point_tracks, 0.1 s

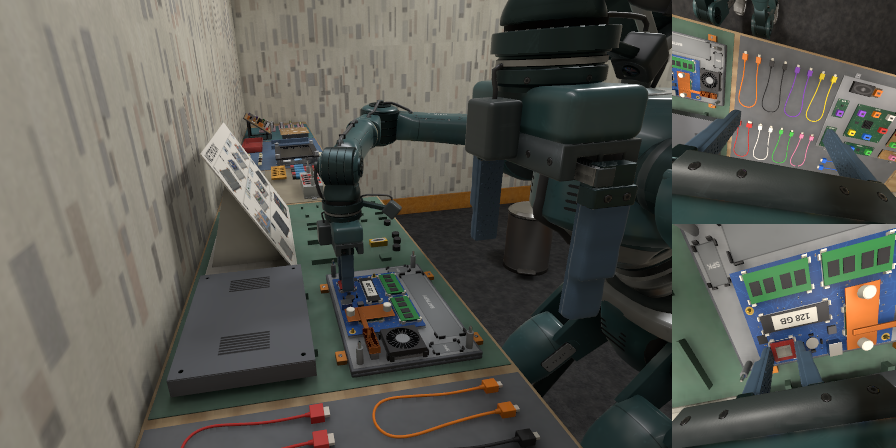R 18 99 748, 5 93 37, 15 36 -92, 29. L 139 23 305, 5 93 37, 15 36 -92, 110. Base. Camera 407, -5 -93 -37
0: (342.1, 215.9, 0.704)
1: (342.9, 271.5, 0.770)
2: (347.5, 284.5, 0.725)
10: (545.2, 82.9, 0.260)
11: (585.5, 300.9, 0.245)
12: (480.8, 222.4, 0.365)
base: (0.000, 0.000, 0.000)

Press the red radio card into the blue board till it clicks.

0: (342.2, 216.8, 0.704)
1: (343.2, 272.9, 0.769)
2: (347.3, 284.6, 0.728)
